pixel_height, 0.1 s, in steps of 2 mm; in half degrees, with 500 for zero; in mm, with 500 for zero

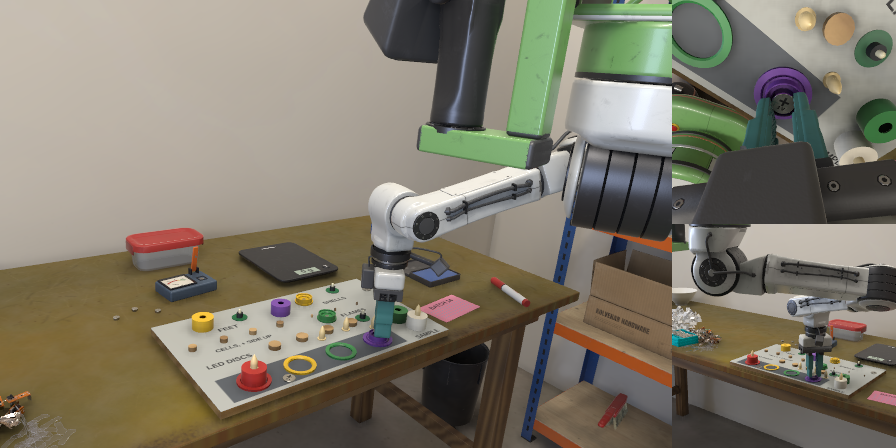R 118 451 869, 0 100 1, 4 -1 100, 19. Camera 1234, 2 29 96, 100 -7 0

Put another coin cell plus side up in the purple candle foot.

R381326391500500500515
